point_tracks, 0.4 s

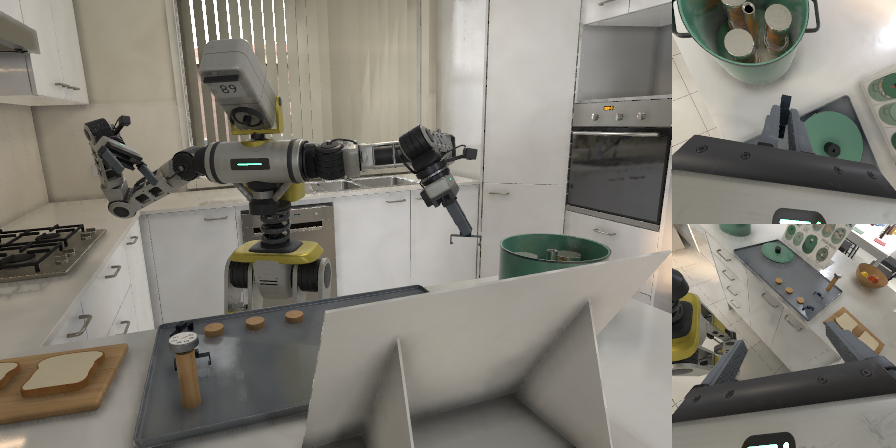R -527 -131 1170, 68 63 -37, -34 -17 -92, 110. L 276 8 943, 50 86 3, -33 22 -92, 13. Base. Camera 430, -4 -97 -23
0: (113.4, 147.9, 1.215)
1: (153.6, 180.1, 1.230)
2: (116.4, 166.5, 1.110)
10: (436.2, 178.2, 0.940)
11: (463.7, 228.7, 0.928)
12: (464.7, 225.1, 0.959)
base: (0.000, 0.000, 0.000)

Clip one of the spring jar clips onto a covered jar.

0: (113.4, 147.9, 1.214)
1: (153.6, 180.2, 1.230)
2: (116.4, 166.5, 1.110)
10: (471.3, 171.9, 0.964)
11: (498.8, 219.0, 0.971)
12: (496.7, 217.0, 0.991)
